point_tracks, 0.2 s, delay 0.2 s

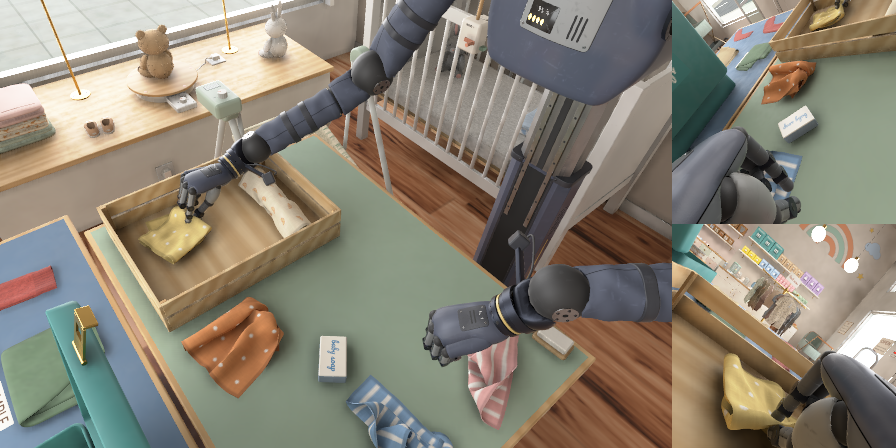R -332 -14 1053, -47 81 34, -62 -3 -78, 0, tips 14 33 124, 17 47 124, 7 45 63, -11 43 56, -22 42 51. L 175 194 757, -3 62 78, 100 2 2, 0, tips 15 -36 125, 16 -57 126, 6 -43 75, -10 -40 66, -22 -39 60. Base. Camera 1604, 3 -69 -72
0: (208.1, 171.7, 1.012)
1: (191.6, 217.1, 1.061)
2: (183.9, 216.8, 1.045)
3: (0.014, 0.033, 0.124)
4: (0.017, 0.047, 0.124)
5: (0.007, 0.045, 0.063)
6: (-0.011, 0.043, 0.056)
7: (-0.022, 0.042, 0.051)
10: (460.9, 307.6, 0.663)
11: (449.2, 343.3, 0.757)
12: (436.9, 343.0, 0.757)
13: (0.015, -0.036, 0.125)
14: (0.016, -0.057, 0.126)
15: (0.006, -0.043, 0.075)
16: (-0.010, -0.040, 0.066)
17: (-0.022, -0.039, 0.060)
base: (0.000, 0.000, 0.000)

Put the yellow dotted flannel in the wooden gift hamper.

0: (208.5, 173.0, 1.016)
1: (193.5, 218.3, 1.067)
2: (185.7, 218.2, 1.051)
3: (0.017, 0.055, 0.117)
4: (0.021, 0.028, 0.115)
5: (0.007, 0.044, 0.063)
6: (-0.011, 0.044, 0.055)
7: (-0.021, 0.041, 0.052)
10: (461.0, 307.7, 0.663)
11: (449.3, 343.4, 0.757)
12: (437.0, 343.2, 0.757)
